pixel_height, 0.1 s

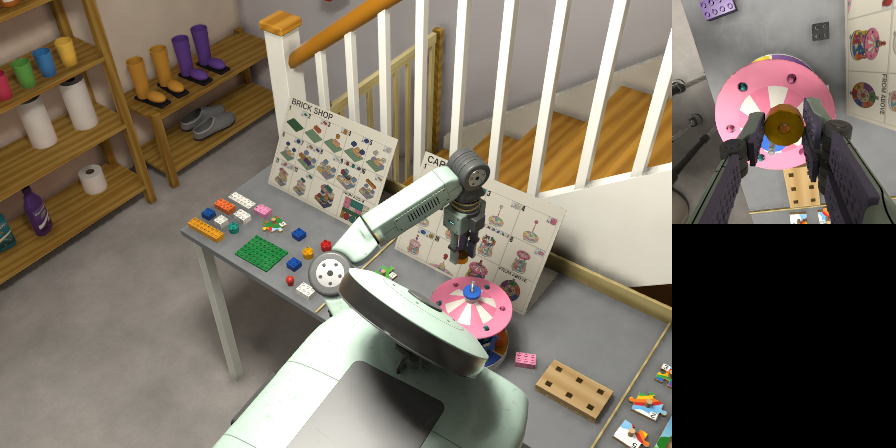R 217 1171 1169, -1 100 0, 76 1 65, 32. Base. Camera 1448, -4 67 74, 100 6 0

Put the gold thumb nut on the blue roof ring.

R465257276500500500491
